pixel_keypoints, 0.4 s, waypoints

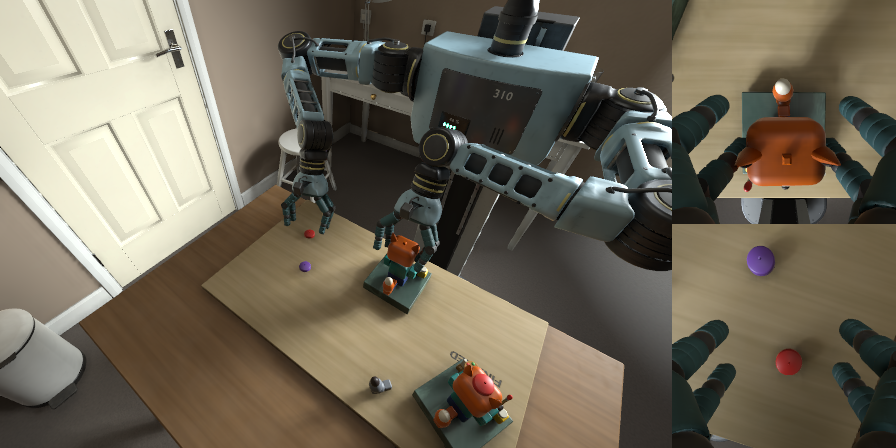R -74 -4 797, -12 91 39, -96 -21 21, 77, tips 19 -47 131, 19 47 131, -19 47 131, -19 -47 131. L 135 58 636, -25 87 42, -80 -43 42, 77, tips 19 46 131, 19 -47 131, -19 -33 132, -19 36 133. Base. Camera 650, 1 -70 -71

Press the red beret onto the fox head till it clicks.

R473432511485504511453492510t500499500i500500500m500500500r500500500 L585463500543524502586559498t500500500i500499500m500514498r500484498 B500500500
